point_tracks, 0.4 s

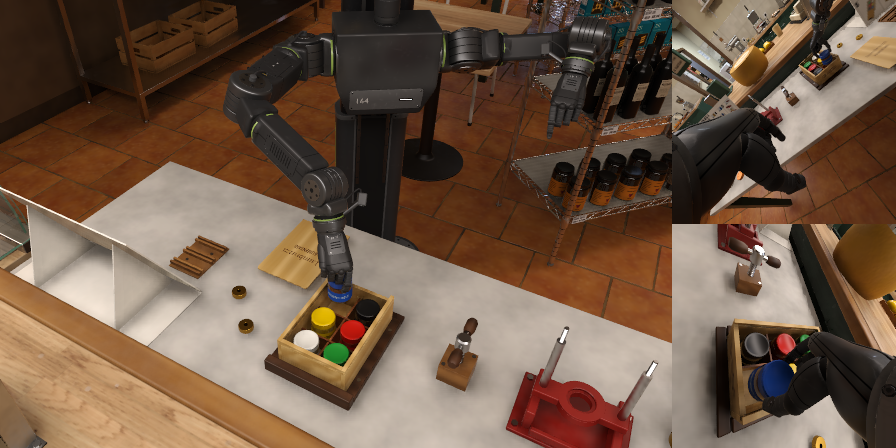R 8 111 1136, -4 64 76, 27 75 -61, 32, tips 13 8 105, 13 67 106, 6 38 53, -8 36 47, -18 35 43. L 476 -213 1218, -1 77 64, 44 -57 69, 35, tips 12 -7 105, 12 -72 106, 5 -37 62, -8 -34 55, -18 -33 50. Base. Camera 1712, 1 -77 -64
0: (342.2, 241.1, 1.044)
1: (335.7, 267.2, 1.152)
2: (342.5, 287.6, 1.120)
3: (0.013, 0.008, 0.105)
4: (0.013, 0.067, 0.106)
5: (0.006, 0.038, 0.053)
6: (-0.008, 0.036, 0.047)
7: (-0.018, 0.035, 0.043)
10: (566.5, 74.5, 1.142)
11: (553.6, 120.4, 1.237)
12: (549.3, 131.5, 1.199)
13: (0.012, -0.007, 0.105)
14: (0.012, -0.072, 0.106)
15: (0.005, -0.037, 0.062)
16: (-0.008, -0.034, 0.055)
17: (-0.018, -0.033, 0.050)
base: (0.000, 0.000, 0.000)

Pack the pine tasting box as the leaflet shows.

0: (342.0, 260.2, 1.076)
1: (336.6, 286.9, 1.179)
2: (341.4, 301.3, 1.157)
3: (0.013, 0.020, 0.104)
4: (0.014, 0.054, 0.104)
5: (0.006, 0.037, 0.054)
6: (-0.009, 0.035, 0.048)
7: (-0.017, 0.034, 0.043)
10: (566.6, 74.5, 1.142)
11: (553.6, 120.5, 1.238)
12: (549.3, 131.6, 1.199)
13: (0.012, -0.006, 0.105)
17: (-0.018, -0.033, 0.049)
